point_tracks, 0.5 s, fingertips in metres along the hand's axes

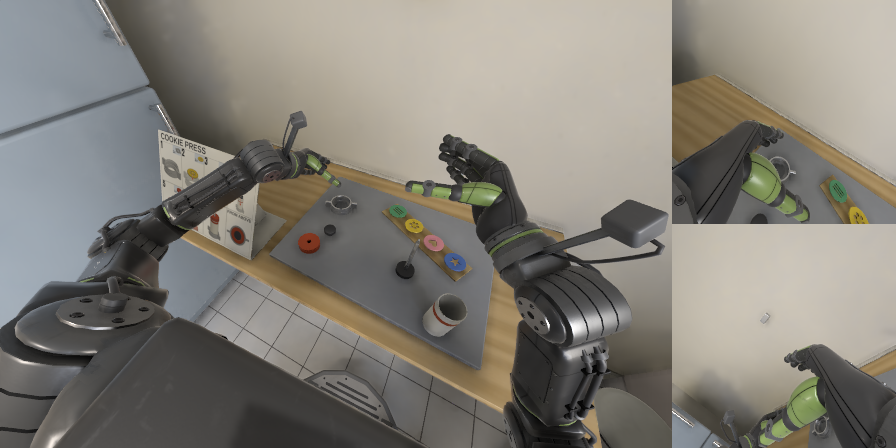R 146 -91 336, -78 -49 40, 63 -67 41, 96, tips 15 -12 123, 21 106 124, 4 106 125, -13 107 122, -28 104 102. L -14 -142 616, 77 29 57, 29 64 -71, 96, tips 15 12 123, 21 -106 124, 4 -106 125, -13 -107 122, -28 -104 102. Base. Camera 591, 0 -65 -76
0: (521.0, 197.9, 0.288)
1: (413.7, 185.8, 0.313)
2: (448.5, 142.6, 0.360)
3 thumb: (0.015, -0.012, 0.123)
4 index: (0.021, 0.106, 0.124)
5 middle: (0.004, 0.106, 0.125)
6 ring: (-0.013, 0.107, 0.122)
7 little: (-0.028, 0.104, 0.102)
10: (291.4, 150.8, 0.548)
11: (335.9, 182.2, 0.575)
12: (324.4, 162.1, 0.657)
13 thumb: (0.015, 0.012, 0.123)
14 index: (0.021, -0.106, 0.124)
15 middle: (0.004, -0.106, 0.125)
16 ring: (-0.013, -0.107, 0.122)
17 little: (-0.028, -0.104, 0.102)
base: (0.000, 0.000, 0.000)

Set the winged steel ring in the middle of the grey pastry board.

0: (521.6, 198.0, 0.288)
1: (414.1, 186.0, 0.313)
2: (448.9, 142.7, 0.360)
10: (312.7, 168.2, 0.638)
11: (342.7, 200.7, 0.688)
12: (329.1, 180.4, 0.763)
